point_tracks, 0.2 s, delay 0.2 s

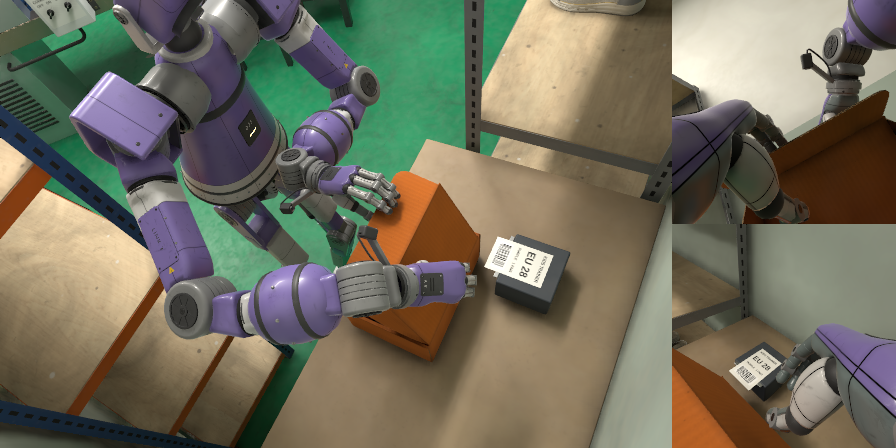R 184 84 861, 23 6 97, 97 -3 -23, 30, tips 15 24 124, 21 70 125, 4 69 125, -13 70 122. L 84 -20 917, 82 57 -4, -16 28 95, 66, tips 15 -6 125, 21 -87 125, 4 -88 125, -13 -88 121. Base. Camera 1063, -23 -47 -85
0: (439.4, 274.6, 0.744)
1: (426.7, 271.8, 0.866)
2: (456.4, 271.5, 0.855)
3: (0.015, 0.024, 0.124)
4: (0.021, 0.070, 0.125)
5: (0.004, 0.069, 0.125)
6: (-0.013, 0.070, 0.122)
10: (327.1, 175.3, 0.921)
11: (375.0, 219.1, 0.958)
12: (386.4, 204.8, 0.876)
13: (0.015, -0.006, 0.125)
14: (0.021, -0.087, 0.125)
15: (0.004, -0.088, 0.125)
16: (-0.013, -0.088, 0.121)
base: (0.000, 0.000, 0.000)

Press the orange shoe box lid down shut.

0: (431.8, 261.5, 0.767)
1: (420.5, 260.1, 0.889)
2: (449.1, 259.0, 0.878)
4: (0.021, 0.070, 0.126)
10: (323.0, 192.2, 0.964)
11: (369.6, 233.6, 0.998)
12: (379.0, 220.8, 0.917)
14: (0.021, -0.088, 0.125)
16: (-0.013, -0.087, 0.121)
